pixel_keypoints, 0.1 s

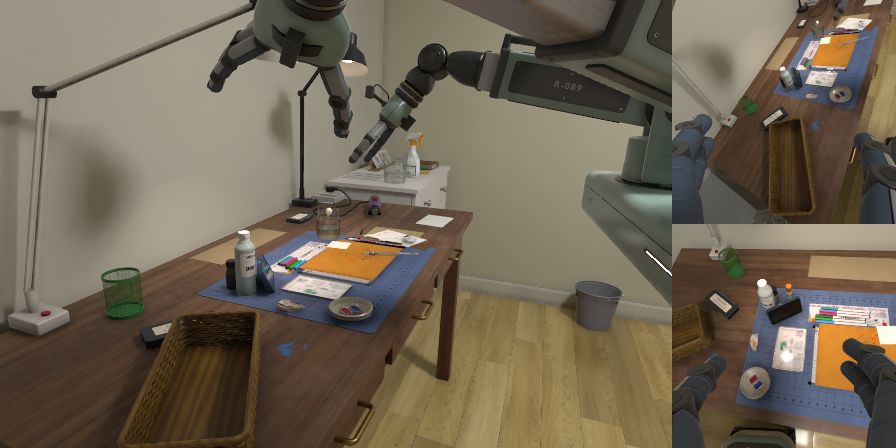R 55 -153 1024, -61 73 30, 23 -20 95, 109, tips 0 -64 146, 12 62 147, -12 62 147. L -61 -140 524, -27 37 89, 92 37 13, 126, tips 0 75 145, 12 -74 147, -12 -74 147. Camera 462, 1 -96 -27

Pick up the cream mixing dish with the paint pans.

R552376483513450479524437488t500498499i500503499m500503499 L468195500
